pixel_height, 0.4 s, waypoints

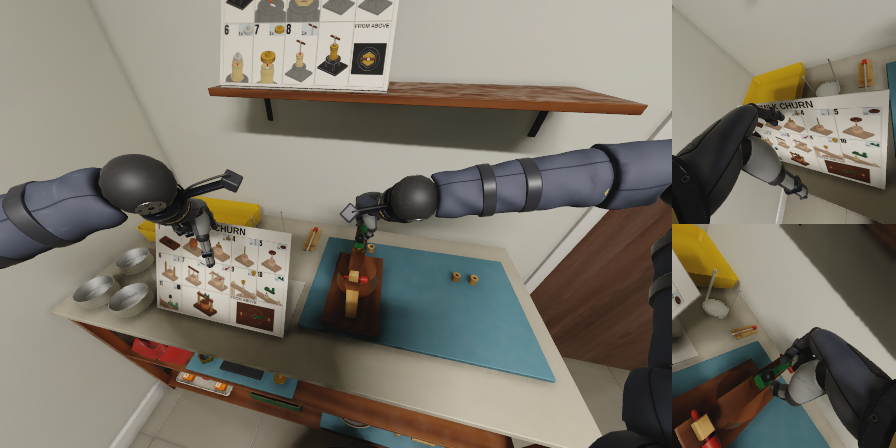R 68 361 430, -6 98 19, -30 -20 93, 16, tips 15 25 124, 16 69 125, 6 44 74, -10 40 66, -22 39 59. L -270 332 349, 0 100 0, 41 0 -91, 96, tips 15 13 123, 24 -106 124, 6 -106 125, -10 -40 66, -21 -39 59. Base. Camera 648, 0 63 78, 100 0 0

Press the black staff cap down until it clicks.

R362227287503500501500t500500500i500499500m500500500r500500500l500500500 L209241316t500500500i500501500m500500500r500500500l500500500
